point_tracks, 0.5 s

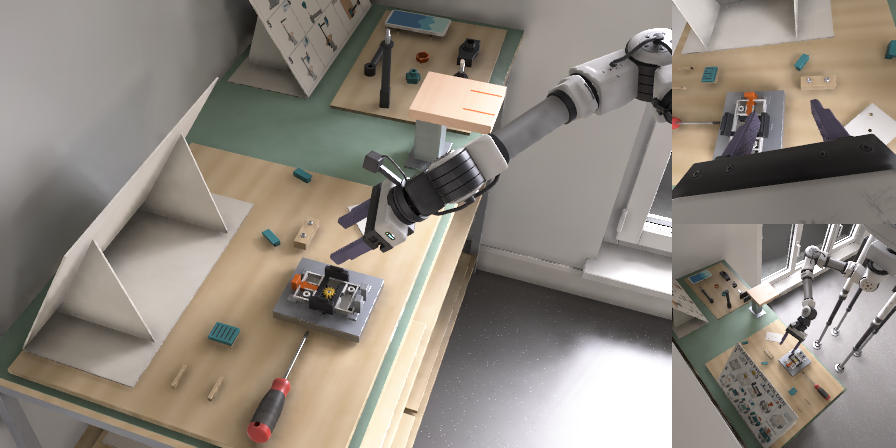R 12 23 1277, -72 41 55, 15 -69 71, 72. Base. Camera 1841, 0 -72 -70
0: (399.8, 205.8, 1.211)
1: (338.2, 257.9, 1.244)
2: (346.4, 218.1, 1.310)
base: (0.000, 0.000, 0.000)

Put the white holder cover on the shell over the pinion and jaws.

0: (412.6, 215.9, 1.205)
1: (347.4, 251.2, 1.267)
2: (375.1, 217.2, 1.323)
